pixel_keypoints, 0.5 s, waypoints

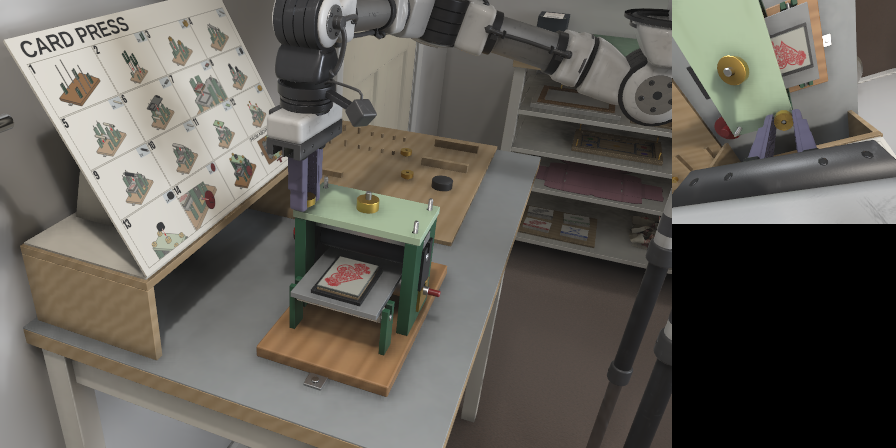R -40 -37 819, -4 88 48, -45 41 -79, 24. Base. Camera 550, 4 -87 -48

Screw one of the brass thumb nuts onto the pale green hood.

R469325500480458480455457521 B500500500
